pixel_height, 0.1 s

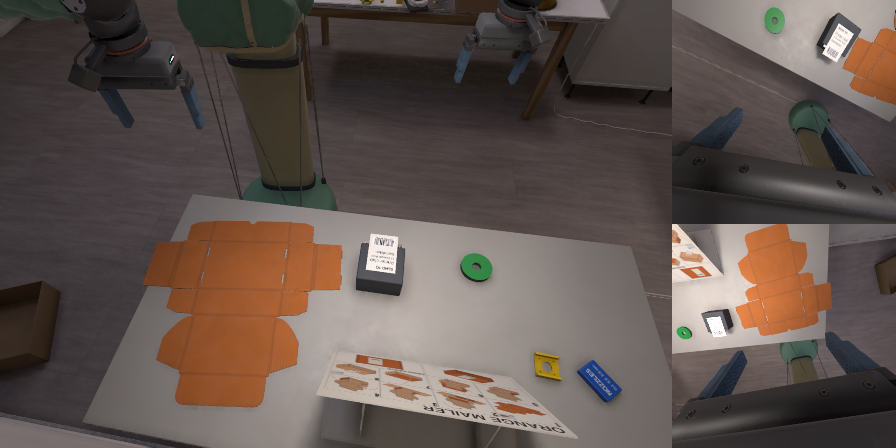R -294 407 493, 0 100 0, -100 0 5, 110. L 306 494 714, -9 100 1, -99 -9 -6, 110. Base. Camera 959, -2 82 57, 100 3 0

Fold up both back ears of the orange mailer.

R161118552 L484082451500498502500
